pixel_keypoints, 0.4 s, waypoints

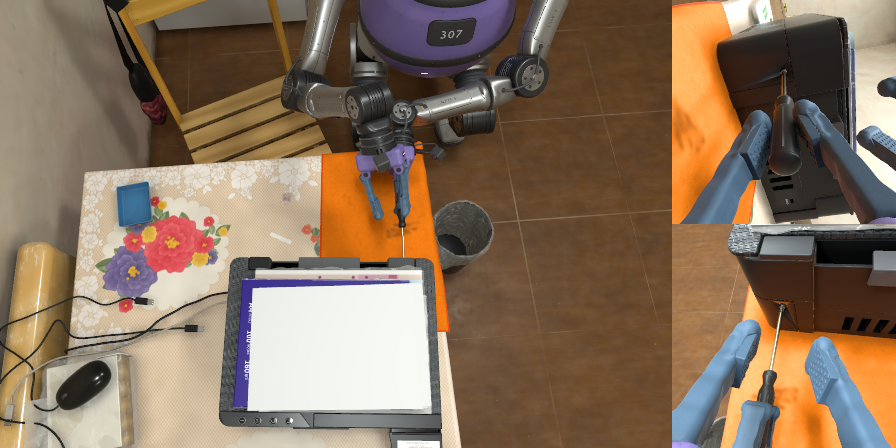R 107 -28 1030, 23 92 32, -93 11 34, 36. L 140 -40 1127, -1 95 -32, 5 -32 -95, 16. Camera 1142, -2 -32 -95

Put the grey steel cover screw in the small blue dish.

R542388500 L563396500568469509561473491
